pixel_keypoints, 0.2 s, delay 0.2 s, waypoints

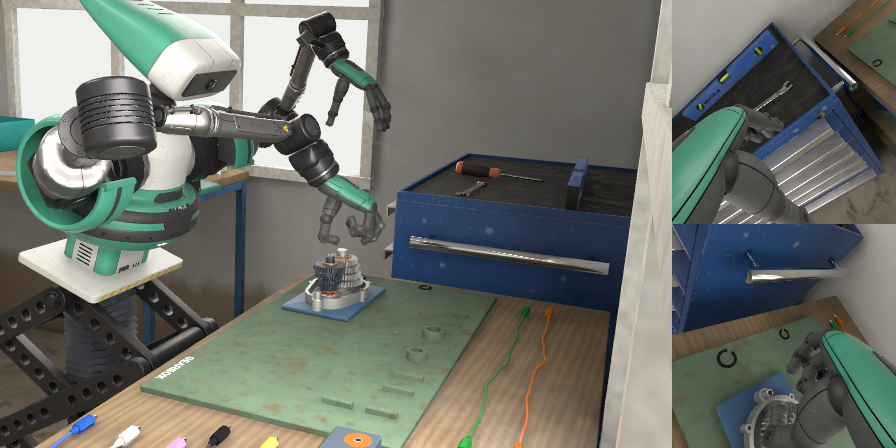R 24 40 1308, -6 97 24, 98 1 20, 22, tips 17 21 106, 17 73 108, 6 44 74, -10 40 66, -22 39 59. L 42 -214 1601, -5 97 23, -92 -13 37, 96, tips 15 12 123, 21 -106 124, 4 -106 125, -13 -107 122, -28 -104 102. Base. Camera 422, 5 -97 -23

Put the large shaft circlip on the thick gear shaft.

R523452538509547544528551529t500501500i500499500m500500499r500500500l500501499 L521263500 B500500500
